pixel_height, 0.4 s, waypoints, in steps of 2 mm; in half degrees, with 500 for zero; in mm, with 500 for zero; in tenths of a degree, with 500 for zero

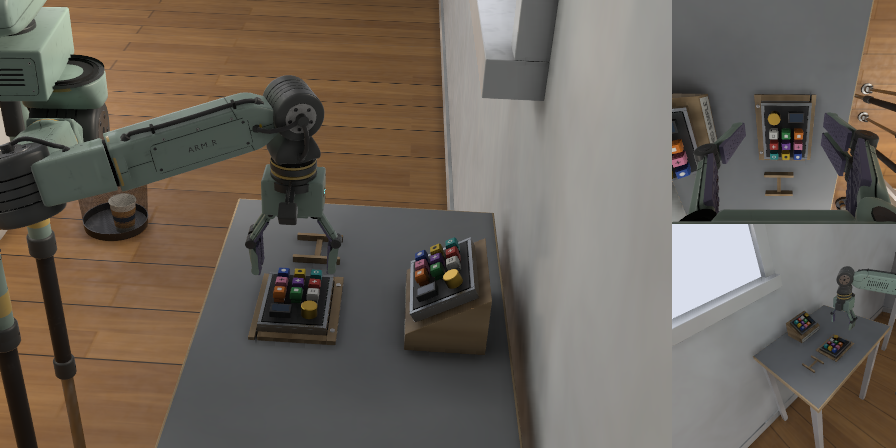R -46 764 1144, 1 100 1, -100 0 8, 94. Base. Camera 1694, 1 52 85, 100 -2 0

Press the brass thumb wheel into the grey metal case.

R290262466500500500506 B500500500
